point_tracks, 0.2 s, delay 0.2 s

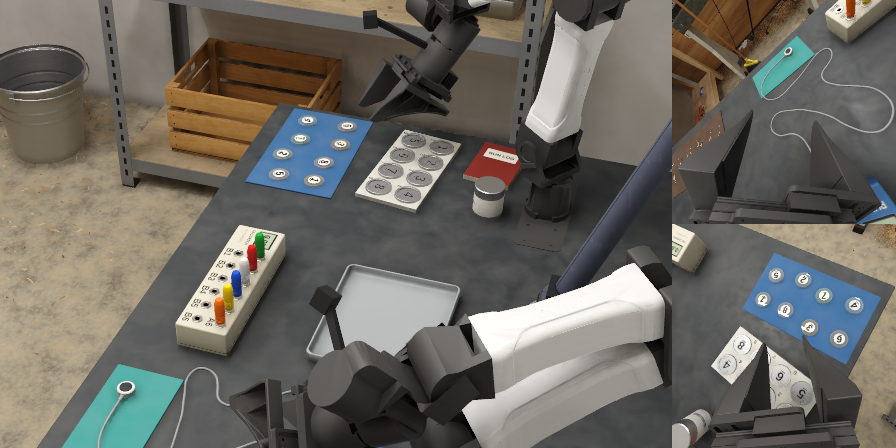R 54 -180 1738, -58 76 30, -35 -57 74, 45. L -79 195 1214, -76 29 59, 65 22 73, 75. Camera 1816, 1 -80 -60
0: (416.3, 44.4, 1.702)
1: (377.9, 117.1, 1.714)
2: (362.1, 96.7, 1.762)
10: (347.1, 380.0, 1.143)
11: (292.0, 406.9, 1.248)
12: (231.1, 398.0, 1.179)

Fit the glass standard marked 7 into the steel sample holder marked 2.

0: (387.8, 42.7, 1.703)
1: (365.9, 121.2, 1.731)
2: (344.8, 100.1, 1.773)
